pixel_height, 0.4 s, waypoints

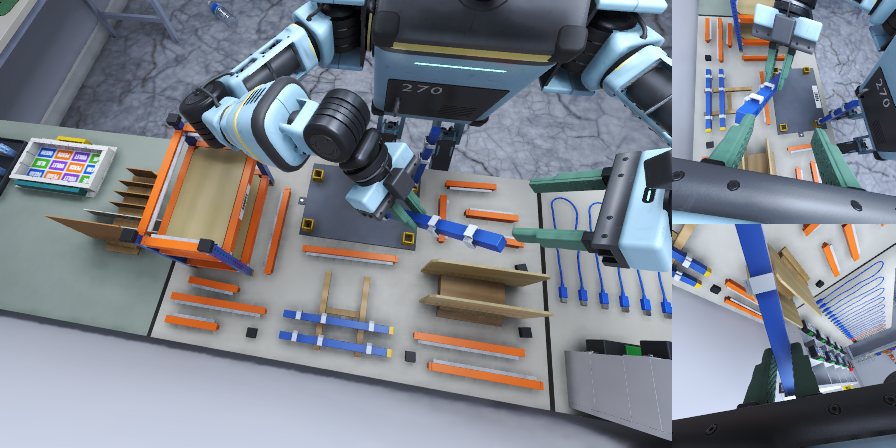R 108 486 187, 59 74 -33, 58 -10 81, 17. L 230 364 147, -57 76 32, 46 -2 89, 64. Base. Camera 834, -4 94 34, 100 5 0

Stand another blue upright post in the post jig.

R420211358488487502483 L510220448502503508500 B500500500
